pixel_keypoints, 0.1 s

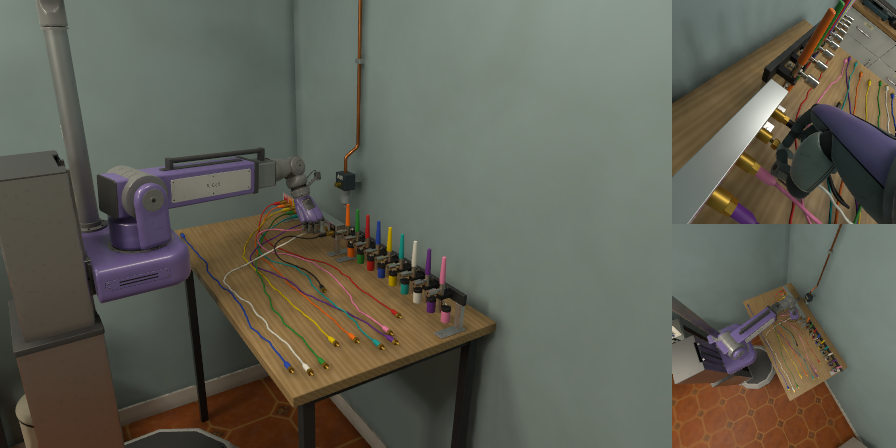R -70 30 1765, -1 78 63, 54 53 -65, 0, tips 19 37 105, 19 56 103, 7 33 70, -8 29 64, -17 31 56. Base. Camera 742, 0 -93 -36

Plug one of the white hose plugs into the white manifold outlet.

R481469503479509503482514503t503526477i506477479m500500500r500500499l501500501 B500500500
